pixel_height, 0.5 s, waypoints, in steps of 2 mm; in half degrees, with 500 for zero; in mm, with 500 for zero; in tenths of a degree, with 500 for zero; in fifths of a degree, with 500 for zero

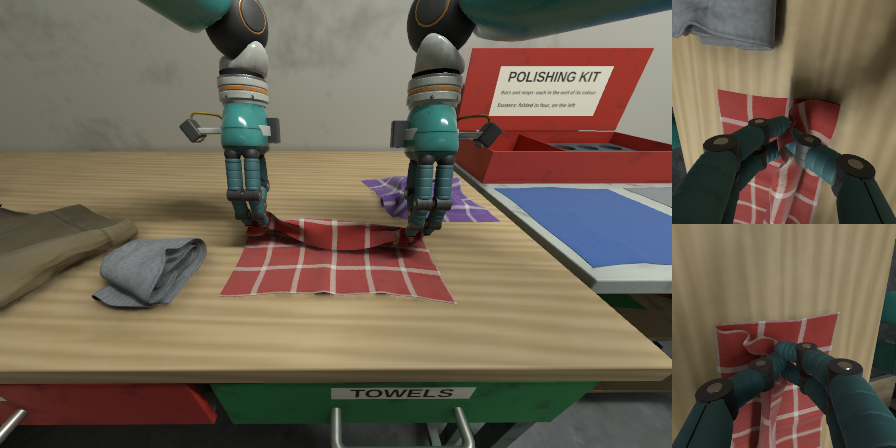R 114 181 276, 0 96 -28, 1 -28 -96, 0, tips 0 -6 145, 12 0 146, -12 4 147. L -118 183 305, 0 96 -27, 0 27 96, 0, tips 0 7 145, 12 -3 147, -12 -4 146. Base. Head 0 33. Camera 1055, 0 54 84, 100 0 0

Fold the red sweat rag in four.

R420241430493500500500t500522488i500485492m500482490 L251237427492500500500t500479488i500517491m500515492 B500500500
